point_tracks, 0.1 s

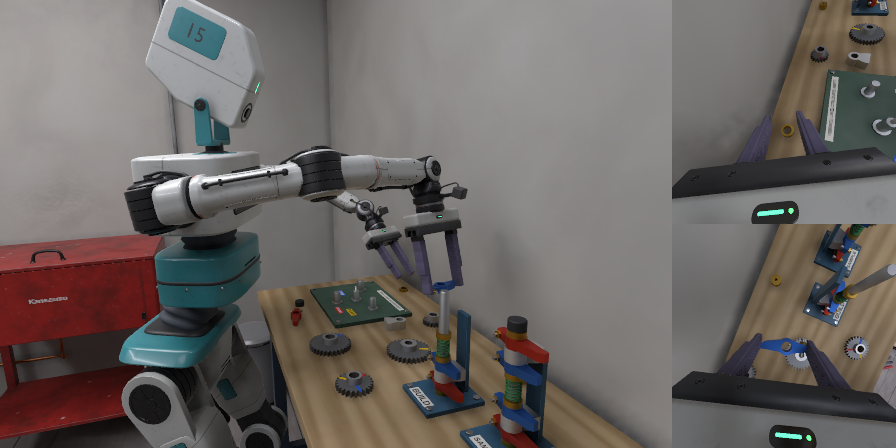R 240 136 945, 16 99 -3, -85 13 -51, 81. L 220 157 1365, 46 79 -41, -79 15 -60, 46. Base. Camera 491, -3 -98 -20
0: (433.0, 230.9, 0.948)
1: (458.0, 279.3, 0.970)
2: (425.3, 288.4, 0.919)
10: (384.2, 241.7, 1.414)
11: (395.9, 273.8, 1.345)
12: (409.9, 269.4, 1.385)
base: (0.000, 0.000, 0.000)

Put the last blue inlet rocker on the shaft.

0: (431.3, 218.0, 0.935)
1: (455.7, 270.2, 0.938)
2: (417.4, 274.2, 0.919)
10: (384.2, 241.7, 1.414)
11: (395.9, 273.8, 1.346)
12: (409.9, 269.4, 1.385)
